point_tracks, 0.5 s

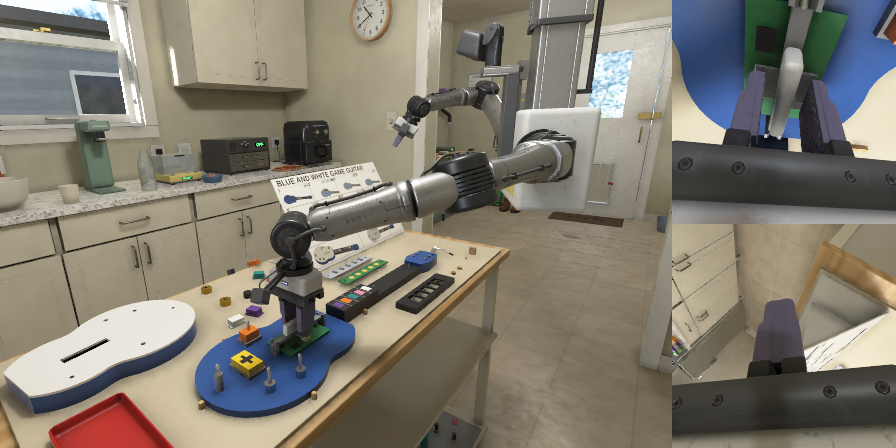R 256 -343 1572, -48 80 36, 84 54 -8, 0. L -74 185 716, 3 96 27, -77 -15 62, 31. Base. Camera 436, -3 -96 -27
0: (410.6, 117.4, 1.528)
1: (393.0, 141.5, 1.572)
2: (397.0, 143.9, 1.571)
10: (293.5, 260.3, 0.684)
11: (288.1, 313.8, 0.732)
12: (306.6, 322.1, 0.700)
base: (0.000, 0.000, 0.000)

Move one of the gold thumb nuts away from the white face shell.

10: (293.2, 257.3, 0.682)
11: (285.9, 310.2, 0.734)
12: (308.7, 320.2, 0.695)
